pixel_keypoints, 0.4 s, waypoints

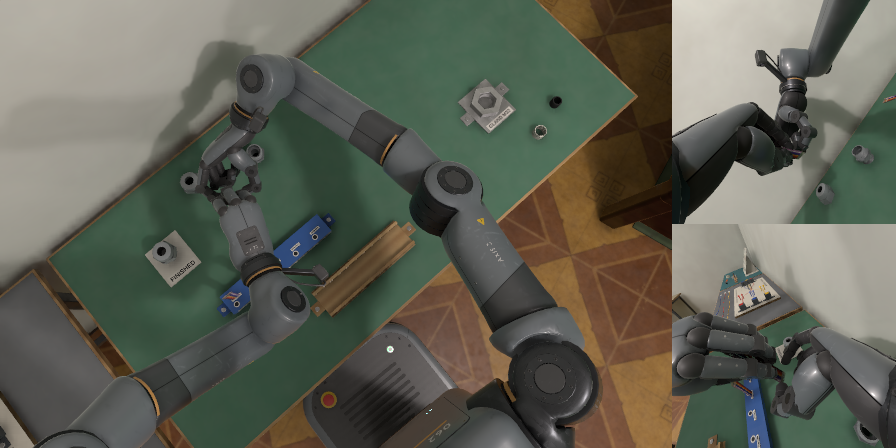R -180 -48 911, 19 84 50, -98 13 16, 15, tips 17 24 108, 26 68 109, 6 44 75, -13 40 66. L -173 -35 879, -44 -36 82, 19 86 48, 0, tips 16 -43 122, 24 -54 124, 6 -55 124, -13 -49 121. Camera 1057, -1 -18 -98

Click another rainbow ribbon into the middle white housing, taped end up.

R376353491405445496390448493t501500500i500500499m500500500r500500499 L423515499403485500400470500t505469483i498519490m500513494r500500500
